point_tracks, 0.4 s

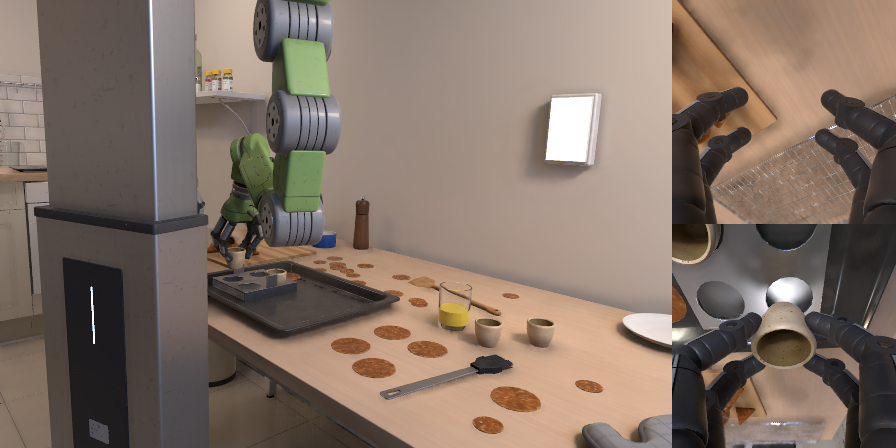R -245 67 1236, -21 90 38, -77 9 -63, 31, tips 19 -24 146, 18 23 146, -18 23 146, -18 -23 146. L -455 -12 1508, -3 99 16, -99 -1 -12, 56, tips 18 36 146, 18 -36 147, -18 -36 147, -18 36 147. Base. Camera 372, 3 -99 -17
0: (241.4, 205.7, 1.190)
1: (243.5, 249.5, 1.252)
2: (224.8, 252.0, 1.219)
3: (0.019, -0.024, 0.146)
4: (0.018, 0.023, 0.146)
5: (-0.018, 0.023, 0.146)
6: (-0.018, -0.023, 0.146)
10: (180.8, 178.4, 1.488)
11: (168.4, 218.7, 1.503)
12: (194.7, 219.0, 1.512)
13: (0.018, 0.036, 0.146)
14: (0.018, -0.036, 0.147)
15: (-0.018, -0.036, 0.147)
16: (-0.018, 0.036, 0.147)
base: (0.000, 0.000, 0.000)

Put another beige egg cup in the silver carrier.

0: (239.5, 207.6, 1.189)
1: (238.6, 251.6, 1.246)
2: (225.2, 253.4, 1.223)
3: (0.019, -0.019, 0.145)
4: (0.018, 0.017, 0.144)
5: (-0.018, 0.018, 0.145)
6: (-0.018, -0.018, 0.145)
10: (180.8, 178.4, 1.488)
11: (168.4, 218.7, 1.503)
12: (194.8, 219.0, 1.512)
